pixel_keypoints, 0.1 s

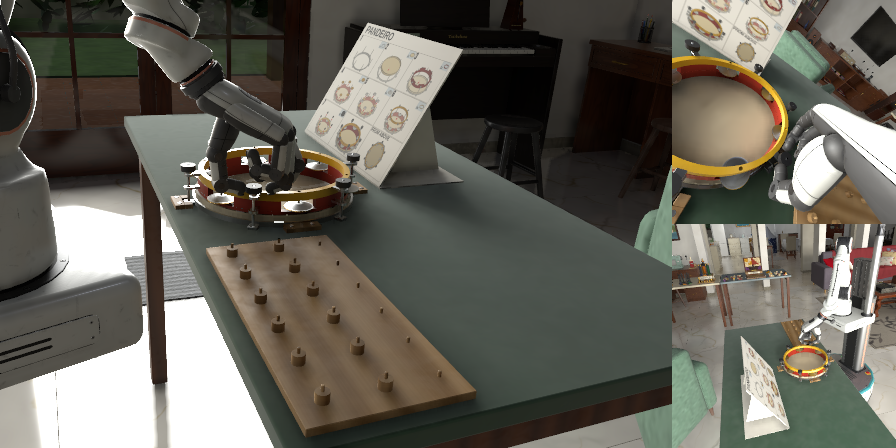R -127 -43 1059, -6 92 38, 97 -3 23, 15, tips 25 41 155, 24 92 156, 9 62 104, -14 58 90, -31 56 84. Base. Camera 426, 6 -92 -38

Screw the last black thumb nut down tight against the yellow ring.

R421347498411459495427455502t499501500i500500500m500500501r500500502l500500500 B500500500
